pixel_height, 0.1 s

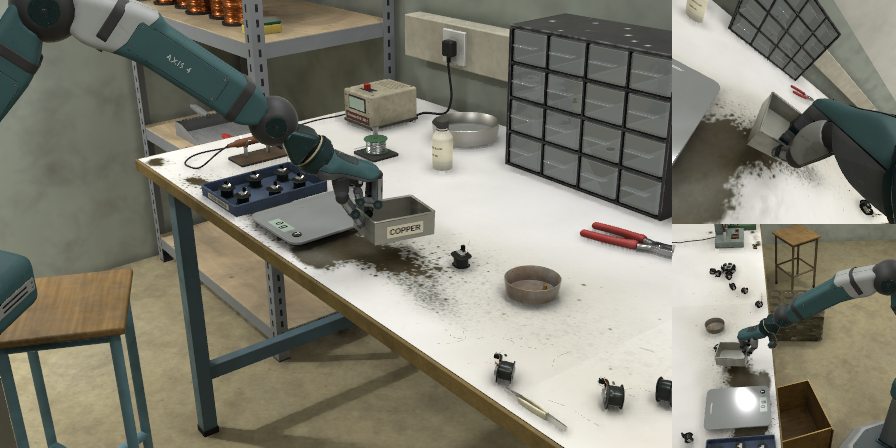R 20 575 1324, 13 99 4, 97 -14 20, 0, tips 15 41 124, 17 51 125, 7 44 63. Camera 656, -2 40 92, 100 5 0

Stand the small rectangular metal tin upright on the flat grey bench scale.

R357212086500497500501t504529486i507470483m500500500
